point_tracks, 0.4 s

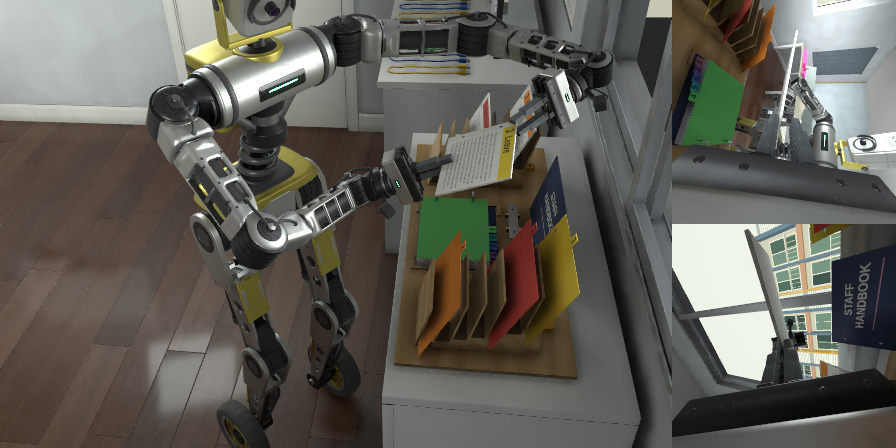R 225 -124 1447, 89 -27 -36, 43 77 48, 3. L 362 -197 1429, -81 57 -16, -44 -76 -47, 17. Base. Camera 1894, -5 -78 -62
0: (392.0, 178.6, 1.490)
1: (445.0, 156.7, 1.441)
2: (449.0, 165.8, 1.452)
10: (563.3, 91.2, 1.449)
11: (514.6, 116.0, 1.420)
12: (520.6, 131.4, 1.438)
base: (0.000, 0.000, 0.000)

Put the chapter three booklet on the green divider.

0: (377.1, 190.3, 1.508)
1: (433.4, 177.5, 1.476)
2: (435.0, 185.7, 1.487)
10: (560.1, 68.4, 1.469)
11: (513.2, 99.6, 1.452)
12: (521.8, 113.6, 1.467)
